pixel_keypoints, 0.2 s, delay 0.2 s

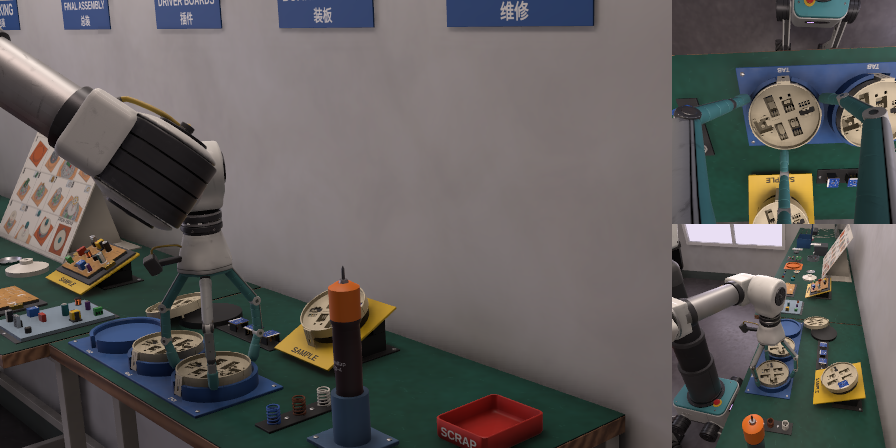R -178 207 1484, 6 97 23, -10 -23 97, 117, tips 0 -64 199, 57 33 200, -55 33 200. Camera 1344, -6 -97 -23

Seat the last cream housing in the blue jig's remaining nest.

R370579498376724495379672500t500496500i502501500m496502500
